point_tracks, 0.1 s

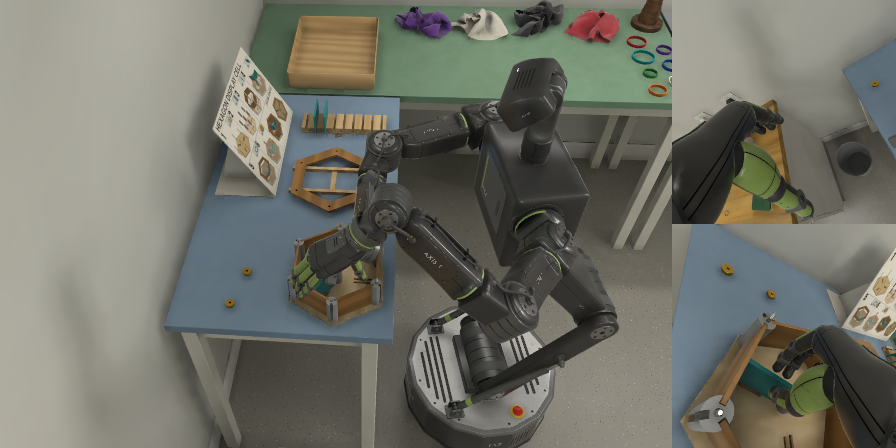R -30 139 1588, 1 64 77, -81 -44 37, 16, tips 15 32 125, 24 62 126, 6 62 125, -10 40 62, -21 39 57. L -9 103 1144, 4 67 74, 99 -10 3, 96, tips 15 12 123, 21 -106 124, 4 -106 125, -13 -107 122, -28 -104 102. Base. Camera 2207, -3 -67 -75
0: (322.4, 248.4, 1.495)
1: (328.9, 279.8, 1.581)
2: (317.8, 273.2, 1.594)
3: (0.015, 0.032, 0.125)
4: (0.024, 0.062, 0.126)
5: (0.006, 0.062, 0.125)
6: (-0.010, 0.040, 0.062)
7: (-0.021, 0.039, 0.057)
10: (326.8, 236.3, 1.054)
11: (361.1, 275.0, 1.145)
12: (299.3, 281.1, 1.142)
13: (0.015, 0.012, 0.123)
14: (0.021, -0.106, 0.124)
15: (0.004, -0.106, 0.125)
16: (-0.013, -0.107, 0.122)
17: (-0.028, -0.104, 0.102)
base: (0.000, 0.000, 0.000)

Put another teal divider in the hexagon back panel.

0: (321.8, 240.0, 1.483)
1: (328.6, 272.0, 1.569)
2: (317.1, 265.5, 1.582)
3: (0.015, 0.031, 0.125)
4: (0.024, 0.063, 0.126)
6: (-0.010, 0.040, 0.066)
7: (-0.021, 0.038, 0.058)
10: (326.9, 236.3, 1.054)
11: (361.2, 275.0, 1.145)
12: (299.4, 281.1, 1.142)
